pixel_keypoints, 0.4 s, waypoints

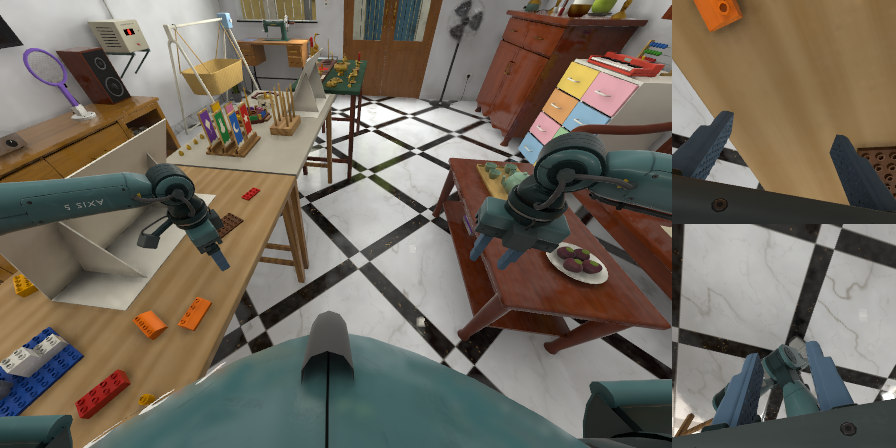R 299 66 437, 0 70 72, 91 30 -30, 39. L -297 72 554, 0 69 73, -67 -54 51, 86. Base. Head -1 46. Camera 506, 0 -69 -72

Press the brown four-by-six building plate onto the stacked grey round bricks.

R688482502 L358484514373519511390555514
